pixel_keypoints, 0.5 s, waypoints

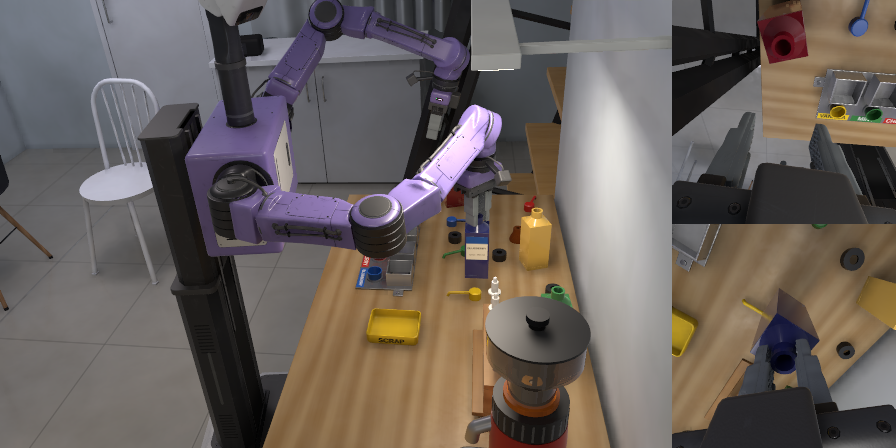R 310 -16 1361, 10 86 51, 84 -35 42, 24. L 268 -257 1700, -12 82 56, -30 51 -81, 54. Base. Camera 905, -10 -85 -51

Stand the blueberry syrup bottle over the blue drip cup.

R587405522585477531594478512 L606297500594366500599351500 B500500500
